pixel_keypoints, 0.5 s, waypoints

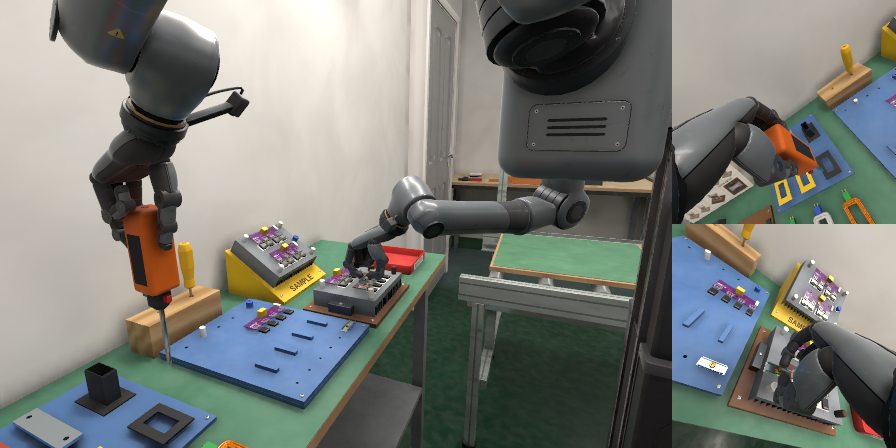R 67 124 886, 2 97 23, -79 -13 60, 1, tips 17 32 107, 25 57 109, 6 44 66, -13 41 59. L -232 14 486, 5 97 24, 89 6 -45, 35, tips 15 -21 123, 26 -71 124, 6 -73 124, -14 -43 57. Base. Camera 414, -2 -97 -24

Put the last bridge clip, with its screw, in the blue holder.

R504533376507619382501616379t501504498i500496498m500500500r500500500 L297369498325517504304513491t509449475i498528490m500527489r500500500 B500500500
